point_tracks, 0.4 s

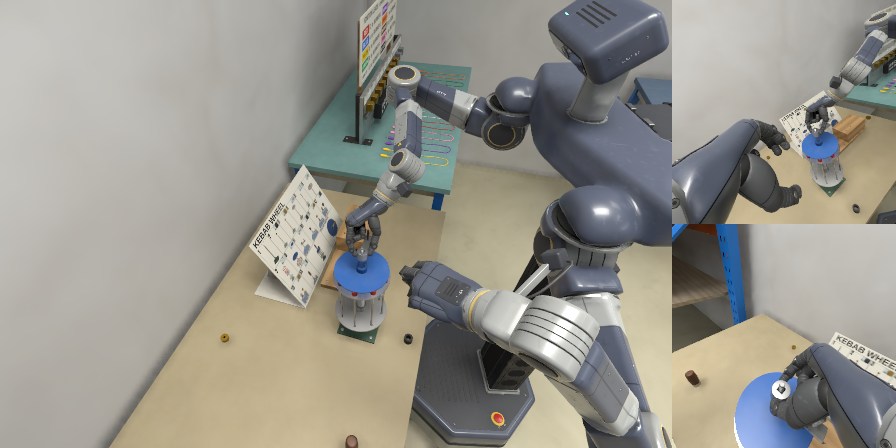R 67 69 901, 4 96 27, -100 5 -4, 11, tips 16 28 124, 16 65 125, 7 44 63, -10 43 56, -22 42 51. L 164 116 607, 6 35 94, 77 58 -26, 50, tips 14 -14 124, 24 -79 126, 6 -80 125, -10 -40 66, -21 -39 60. Base. Camera 1753, -4 -71 -71
0: (360.5, 204.0, 0.868)
1: (367.5, 250.0, 0.901)
2: (355.2, 250.7, 0.900)
3: (0.016, 0.028, 0.124)
4: (0.016, 0.065, 0.125)
5: (0.007, 0.044, 0.063)
6: (-0.010, 0.043, 0.056)
7: (-0.022, 0.042, 0.051)
10: (448.7, 276.3, 0.495)
11: (449.3, 304.1, 0.598)
12: (414.4, 278.1, 0.616)
13: (0.014, -0.014, 0.124)
14: (0.024, -0.079, 0.126)
15: (0.006, -0.080, 0.125)
16: (-0.010, -0.040, 0.066)
17: (-0.021, -0.039, 0.060)
base: (0.000, 0.000, 0.000)

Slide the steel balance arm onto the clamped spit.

0: (360.5, 213.9, 0.891)
1: (365.2, 258.5, 0.924)
2: (357.5, 258.9, 0.924)
3: (0.017, 0.047, 0.118)
4: (0.018, 0.047, 0.119)
5: (0.007, 0.045, 0.063)
7: (-0.021, 0.041, 0.052)
10: (448.8, 276.0, 0.495)
11: (449.3, 303.9, 0.598)
12: (414.6, 278.0, 0.616)
13: (0.015, -0.014, 0.124)
14: (0.024, -0.080, 0.125)
17: (-0.021, -0.039, 0.059)
